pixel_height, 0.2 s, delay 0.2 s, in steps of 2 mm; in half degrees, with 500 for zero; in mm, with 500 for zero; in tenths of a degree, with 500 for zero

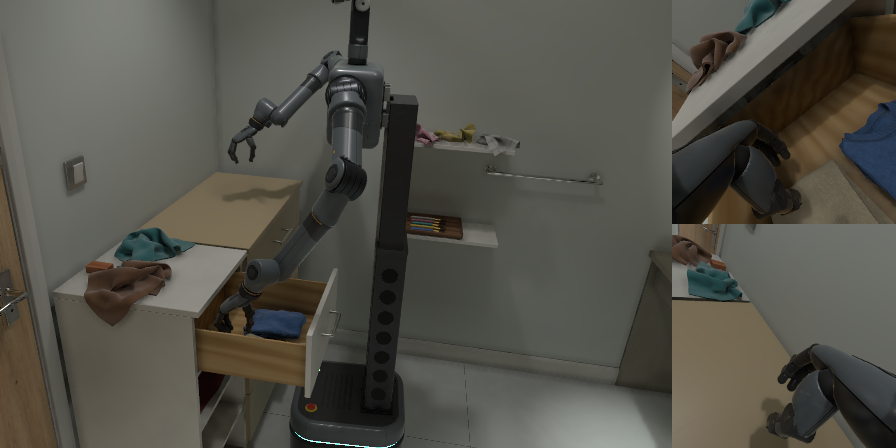R -348 592 2084, 5 100 1, -97 5 -25, 41, tips 17 18 124, 26 76 125, 6 76 125, -15 76 121. L -247 898 1334, 13 99 -2, 98 -13 -17, 42, tips 17 -17 124, 26 -76 125, 6 -76 124, -15 -76 121. Base. Camera 1735, 2 38 92, 100 -5 0

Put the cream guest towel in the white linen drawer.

R243158571500500500499t500500500i500500500r500500500 L242319433499504496499t500500500i500500500m500500500r500500500 B500500500
